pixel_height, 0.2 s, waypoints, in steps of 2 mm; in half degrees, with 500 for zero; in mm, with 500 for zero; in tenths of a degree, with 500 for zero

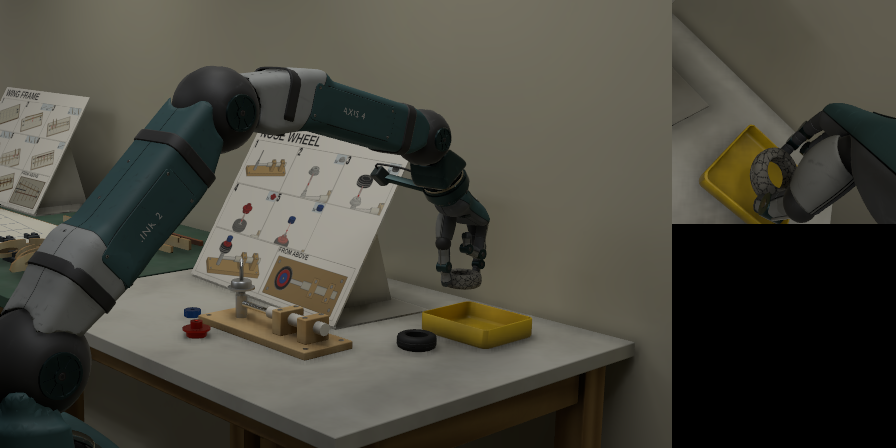R 189 369 1594, -1 100 -1, 72 1 69, 34, tips 15 14 124, 15 79 125, 6 45 63. Base. Camera 1314, 0 18 98, 100 -2 0

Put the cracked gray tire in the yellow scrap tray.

R473285462501501499485t500514498i501487498m500500500 B500500500
